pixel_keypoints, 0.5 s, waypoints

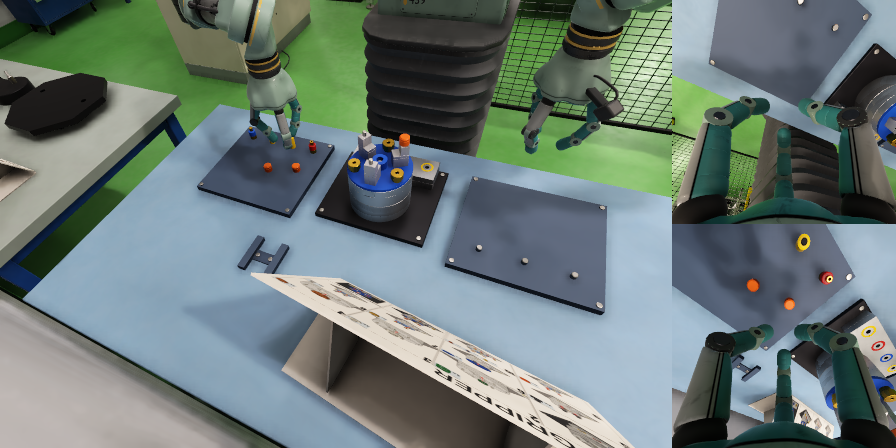R -112 -187 751, 10 60 79, 98 7 -18, 29, tips 0 -22 146, 19 11 147, -20 11 146. L 345 -143 584, 10 60 79, -82 50 -27, 39, tips 0 28 147, 24 -14 147, -24 -14 147. Base. Camera 590, -10 -60 -79

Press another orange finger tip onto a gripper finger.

R407309569414378559432379561t500500500i500500500m500500500 L737268500693383499718358501i500500500m500500500 B500500500
